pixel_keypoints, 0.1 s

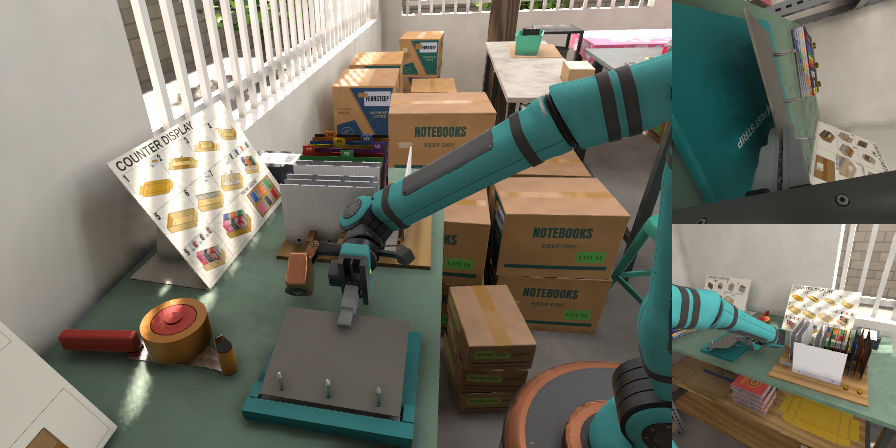R 15 157 699, -20 71 -67, -11 -70 -71, 1. Base. Camera 1369, -5 -86 -51

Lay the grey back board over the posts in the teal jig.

R521558501510660521507629480 B500500500
